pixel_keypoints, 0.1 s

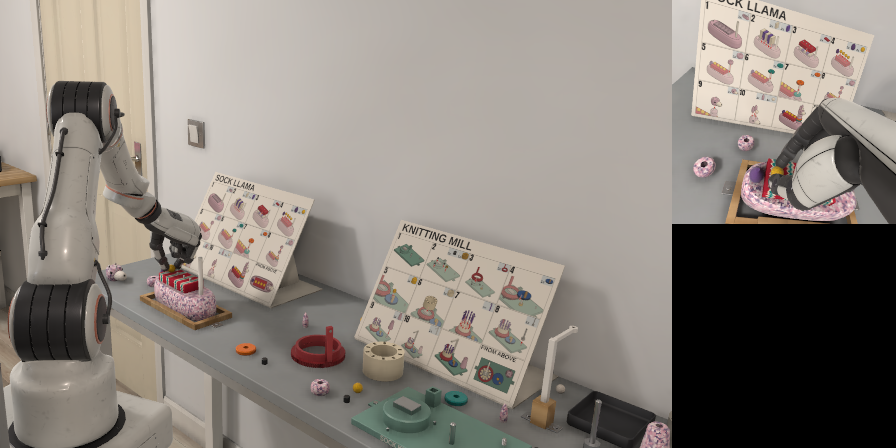R -417 101 1797, -20 81 54, 86 -12 50, 2, tips 21 49 176, 23 82 178, 9 63 90, -14 59 81, -31 59 73. Base. Camera 1552, 3 -96 -29

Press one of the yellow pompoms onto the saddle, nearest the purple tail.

R341498499335555500340554498t502521493i503480493m500501499r500502499l500501499 B500500500
